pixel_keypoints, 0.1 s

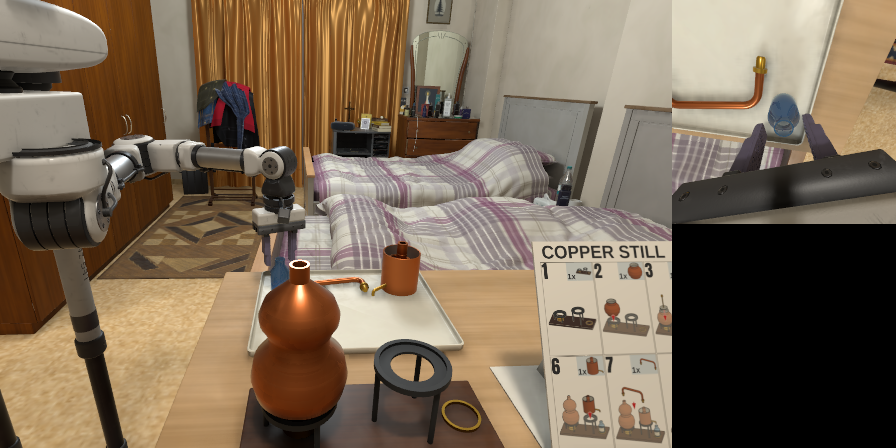R -132 79 911, -4 94 35, -88 13 -45, 48. Base. Camera 477, 3 -94 -34

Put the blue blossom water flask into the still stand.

R442480502457549502429557502
